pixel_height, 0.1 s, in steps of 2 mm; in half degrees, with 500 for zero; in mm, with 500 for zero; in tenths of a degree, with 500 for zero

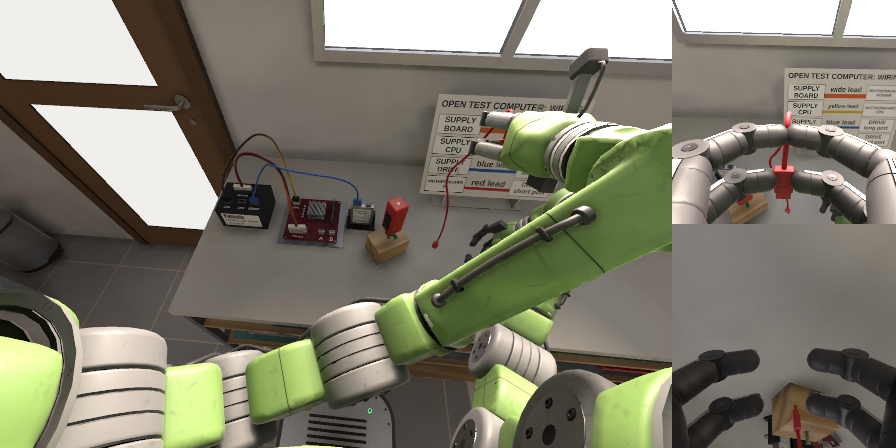R 361 636 350, -34 93 14, -51 -6 -86, 32, tips 19 -24 131, 18 24 131, -18 24 130, -18 -24 130. L 250 251 347, 8 47 88, 100 0 -9, 0, tips 19 8 132, 18 -5 132, -18 -13 130, -18 13 130. Base. Camera 1593, 0 81 58, 100 0 0

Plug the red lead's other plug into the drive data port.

R458256473500500501501t500500501i500500500m500500500r500500500 L504130671t500479482i500530473m500529478r500471479 B500500500
